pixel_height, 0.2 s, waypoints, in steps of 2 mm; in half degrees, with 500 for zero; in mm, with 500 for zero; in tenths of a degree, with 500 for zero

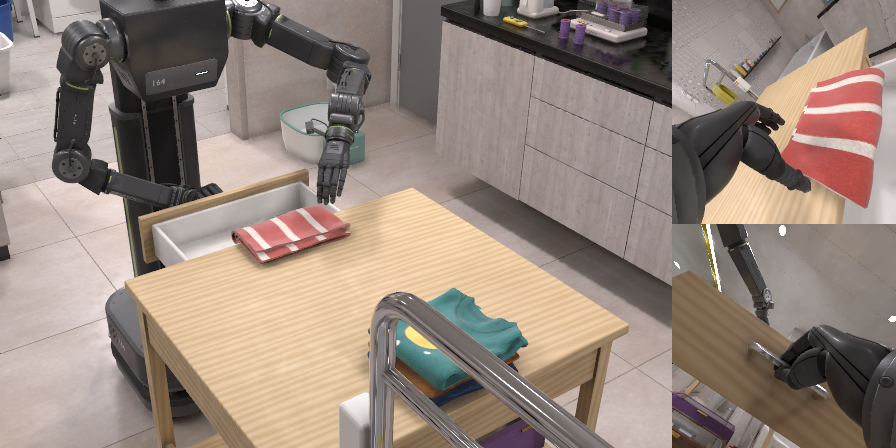R -281 1043 1885, 69 26 -68, 18 -97 -18, 0, tips 12 37 103, 16 43 104, 3 41 104, -10 40 102, -22 45 92. L -26 880 1650, -5 96 -26, 19 27 95, 79, tips 12 7 104, 18 -85 105, 3 -86 105, -11 -86 102, -23 -85 87. Base. Camera 1776, 0 50 87, 100 1 0

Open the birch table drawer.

R225207367500500500500t500499500i500500500m500500500r500500500l500500500 L326193448t500501500m500500500r500500500l500499500 B500500500
